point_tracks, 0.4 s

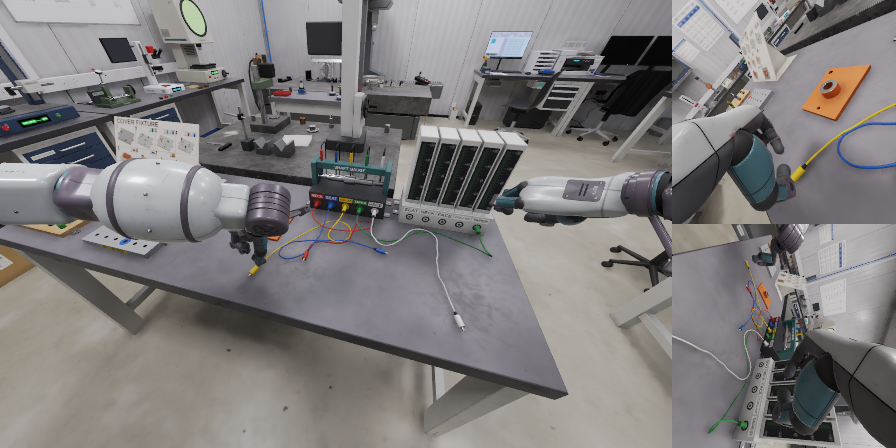R 394 -23 487, 20 16 97, -89 -37 25, 10, tips 25 37 134, 26 80 135, 9 54 93. L -239 93 624, -16 81 56, 76 46 -45, 9, tips 25 -37 133, 26 -79 135, 9 -55 93. Base. Camera 535, 0 -76 -65
0: (557.9, 197.2, 0.371)
1: (523.5, 214.9, 0.484)
2: (508.6, 209.9, 0.491)
3: (0.025, 0.037, 0.134)
4: (0.026, 0.080, 0.135)
5: (0.009, 0.054, 0.093)
10: (246.3, 221.1, 0.557)
11: (252.4, 259.0, 0.618)
12: (246.1, 253.5, 0.631)
13: (0.025, -0.037, 0.133)
14: (0.026, -0.079, 0.135)
15: (0.009, -0.055, 0.093)
base: (0.000, 0.000, 0.000)

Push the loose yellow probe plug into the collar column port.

0: (649.3, 194.5, 0.320)
1: (583.3, 224.4, 0.429)
2: (566.0, 217.5, 0.437)
10: (247.5, 228.9, 0.572)
11: (254.4, 265.3, 0.633)
12: (247.7, 260.3, 0.645)
13: (0.025, -0.037, 0.134)
14: (0.026, -0.080, 0.136)
15: (0.009, -0.055, 0.092)
